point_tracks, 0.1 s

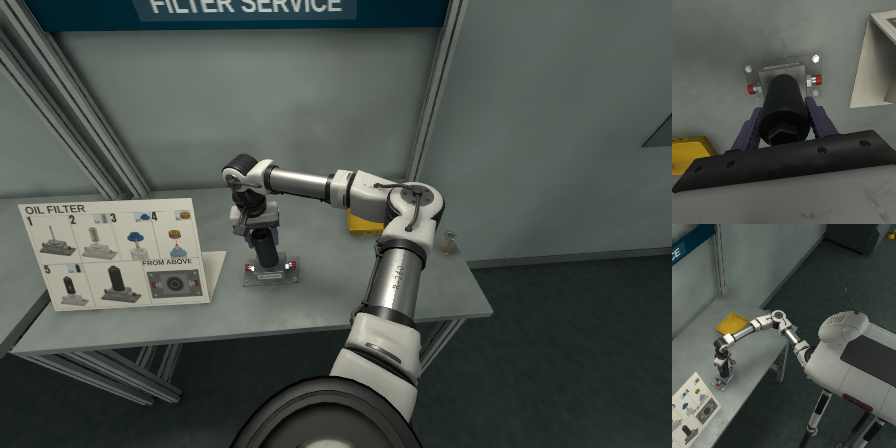R -201 49 698, 0 71 70, -99 12 -12, 57. Base. Head -5 44. Camera 666, 0 -71 -70
0: (252.7, 208.2, 0.613)
1: (276.6, 238.9, 0.702)
2: (248.5, 242.4, 0.693)
base: (0.000, 0.000, 0.000)
head: (-0.088, 0.775)

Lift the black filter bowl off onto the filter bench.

0: (251.9, 207.0, 0.612)
1: (273.2, 234.6, 0.709)
2: (250.9, 245.4, 0.681)
head: (-0.086, 0.774)
